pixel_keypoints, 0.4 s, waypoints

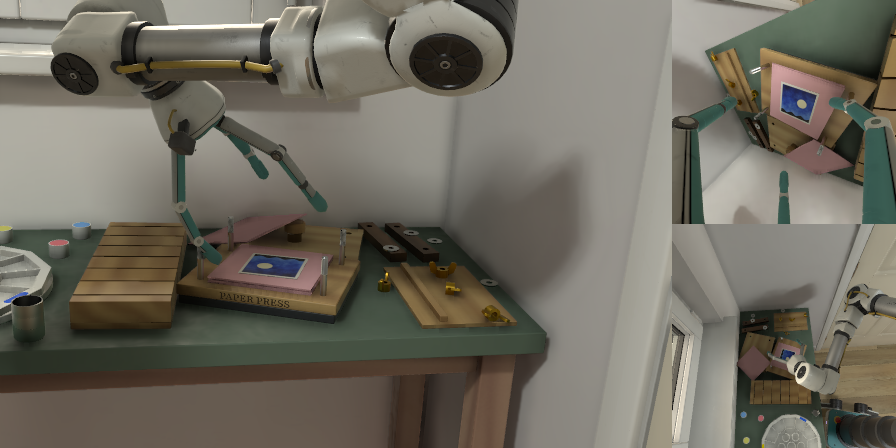R -90 -17 944, 46 67 57, -82 7 57, 157, tips 0 -86 199, 72 41 200, -75 43 199. Base. Camera 380, 5 -95 -30

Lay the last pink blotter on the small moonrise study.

R376358538470478512378471534t500500500i495519497m500500500 B500500500
